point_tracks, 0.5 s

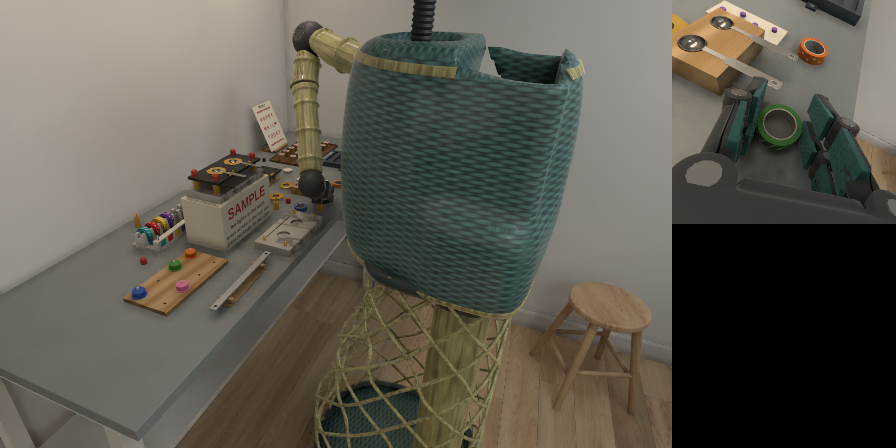R -45 -109 1618, 13 6 99, 99 10 -13, 43. Base. Camera 1575, 2 -87 -49
0: (316.9, 188.2, 1.499)
1: (313.9, 191.8, 1.622)
2: (331.1, 193.4, 1.614)
base: (0.000, 0.000, 0.000)

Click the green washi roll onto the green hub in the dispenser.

0: (313.0, 177.8, 1.467)
1: (312.1, 182.1, 1.589)
2: (326.3, 183.5, 1.582)
